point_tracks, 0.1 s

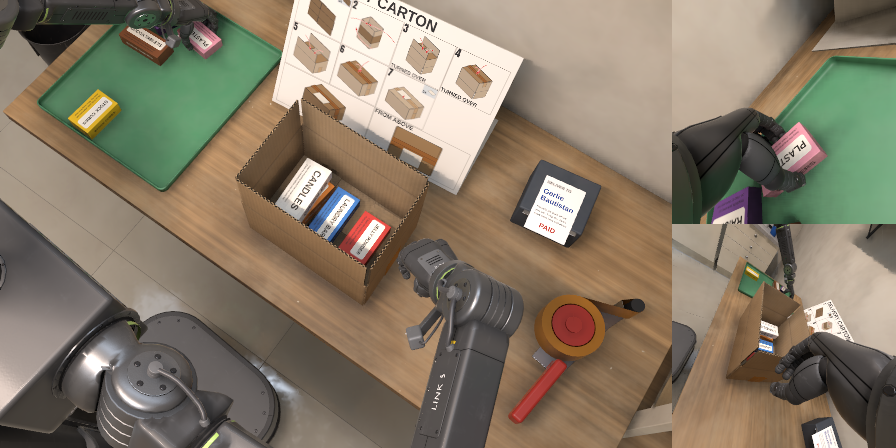R 111 80 944, 0 36 93, -44 -84 32, 12, tips 13 27 104, 18 52 105, 3 52 105, -10 52 102, -23 54 92. L -283 -393 1399, 0 36 93, -71 65 -25, 47, tips 13 -8 105, 17 -68 105, 3 -68 105, -11 -67 102, -23 -66 92. Base. Camera 1182, 0 -36 -93
0: (424.0, 252.3, 0.832)
1: (418.5, 289.1, 0.939)
2: (407.7, 269.5, 0.949)
3: (0.013, 0.027, 0.104)
4: (0.018, 0.052, 0.105)
5: (0.003, 0.052, 0.105)
6: (-0.010, 0.052, 0.102)
7: (-0.023, 0.054, 0.092)
10: (188.5, -2.7, 1.287)
11: (188.1, 45.3, 1.390)
12: (212.3, 26.8, 1.407)
13: (0.013, -0.008, 0.105)
14: (0.017, -0.068, 0.105)
15: (0.003, -0.068, 0.105)
16: (-0.011, -0.067, 0.102)
17: (-0.023, -0.066, 0.092)
base: (0.000, 0.000, 0.000)

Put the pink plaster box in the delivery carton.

0: (423.9, 252.2, 0.832)
1: (418.4, 289.0, 0.939)
2: (407.6, 269.4, 0.949)
4: (0.018, 0.052, 0.106)
10: (187.6, -5.3, 1.280)
11: (190.3, 40.8, 1.386)
12: (208.8, 26.8, 1.399)
13: (0.014, -0.027, 0.103)
14: (0.017, -0.059, 0.104)
15: (0.003, -0.063, 0.105)
16: (-0.011, -0.065, 0.102)
17: (-0.023, -0.065, 0.092)
